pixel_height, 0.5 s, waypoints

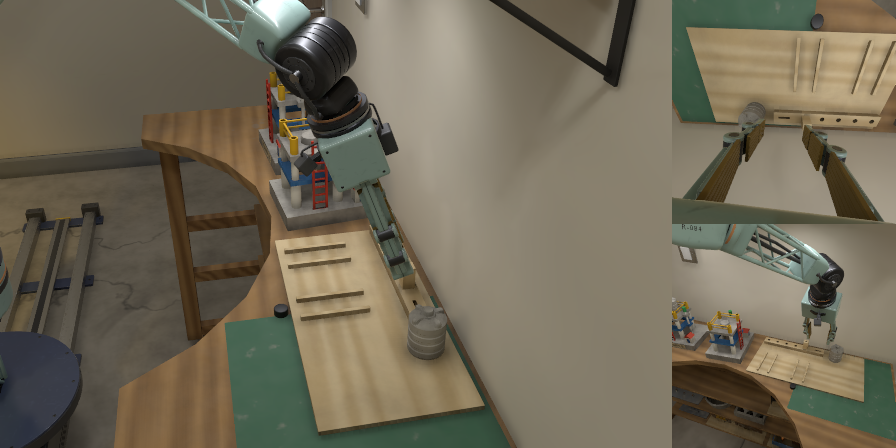R 89 623 934, 35 94 5, -10 -1 100, 75. Camera 772, 0 53 85, 100 1 0

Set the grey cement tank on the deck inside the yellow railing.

R412290127499490491500
